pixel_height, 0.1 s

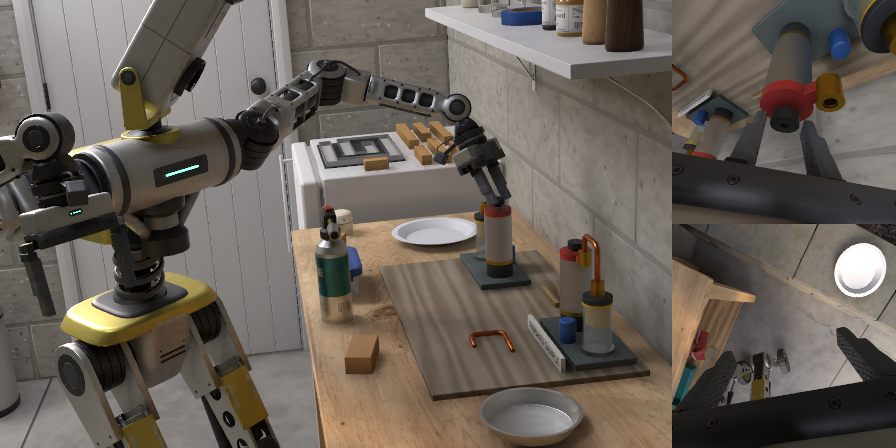R -358 426 1161, 16 97 -16, -72 0 -70, 110. L 303 569 1951, 36 87 -33, 68 -1 73, 39. Base. Camera 772, -2 29 96, 100 8 0

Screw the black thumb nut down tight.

R088291346 L497195205516501517500 B500500500
